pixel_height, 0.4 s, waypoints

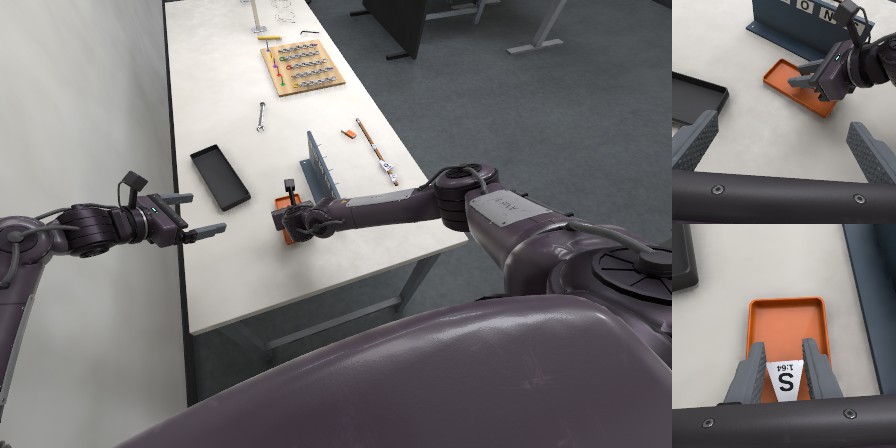R -135 703 501, -26 68 69, 93 0 36, 31. L -293 525 365, 51 61 61, 76 2 -65, 110. Camera 743, 0 84 54, 100 0 0

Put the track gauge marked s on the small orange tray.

R291212019500500500492 L202212218500500500500
